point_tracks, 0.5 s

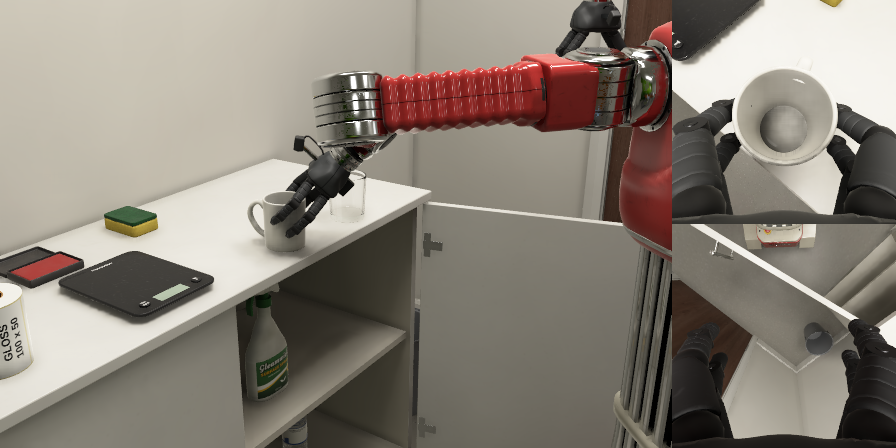R 522 -306 1578, 2 93 36, -99 7 -13, 126, tips 18 -74 147, 18 74 147, -18 74 147, -18 -74 147. L -93 -13 1432, -69 68 27, 1 -36 93, 66, tips 19 42 146, 18 -40 146, -18 -41 146, -18 41 146. Camera 927, -2 -93 -36
0: (595.0, 14.1, 1.535)
1: (622.3, 72.8, 1.587)
2: (555.1, 75.8, 1.568)
3: (0.018, -0.074, 0.147)
4: (0.018, 0.074, 0.147)
5: (-0.018, 0.074, 0.147)
6: (-0.018, -0.074, 0.147)
10: (329.0, 171.2, 1.400)
11: (286.5, 208.0, 1.472)
12: (283.4, 224.3, 1.392)
13: (0.019, 0.042, 0.146)
14: (0.018, -0.040, 0.146)
15: (-0.018, -0.041, 0.146)
16: (-0.018, 0.041, 0.146)

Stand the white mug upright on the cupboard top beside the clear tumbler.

0: (595.1, 14.2, 1.535)
1: (622.3, 72.9, 1.588)
2: (555.2, 75.8, 1.568)
10: (329.0, 172.9, 1.401)
11: (286.3, 210.9, 1.466)
12: (283.7, 224.6, 1.399)
13: (0.019, 0.015, 0.140)
14: (0.018, 0.001, 0.134)
15: (-0.018, 0.001, 0.134)
16: (-0.018, 0.000, 0.134)
